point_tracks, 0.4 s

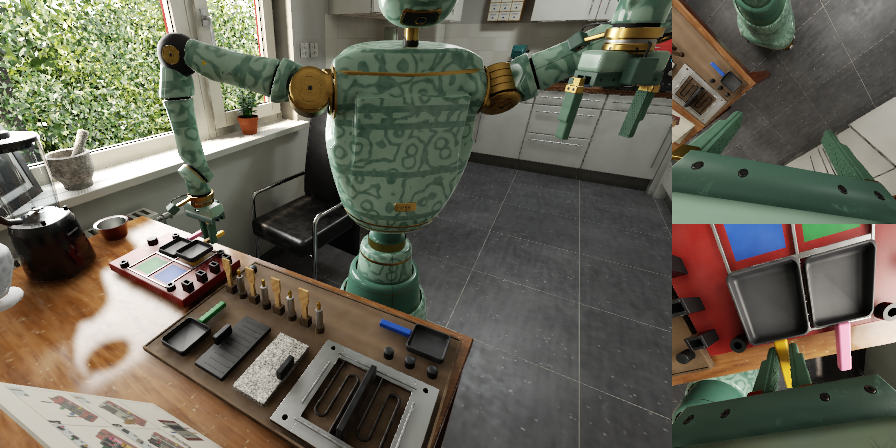R -381 44 1009, 0 87 49, -87 -24 43, 15. L 444 -160 567, 0 87 49, 99 -5 10, 110. Base. Camera 595, 0 -87 -49
0: (201.7, 201.8, 0.950)
1: (213.7, 239.0, 1.001)
2: (205.5, 236.0, 1.017)
10: (625.1, 50.3, 0.509)
11: (629.7, 128.5, 0.574)
12: (559.7, 130.5, 0.561)
base: (0.000, 0.000, 0.000)

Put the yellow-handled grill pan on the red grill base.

0: (202.5, 205.1, 0.955)
1: (212.5, 241.3, 1.009)
2: (207.8, 239.6, 1.018)
10: (625.2, 50.3, 0.509)
11: (629.7, 128.4, 0.574)
12: (559.8, 130.5, 0.561)
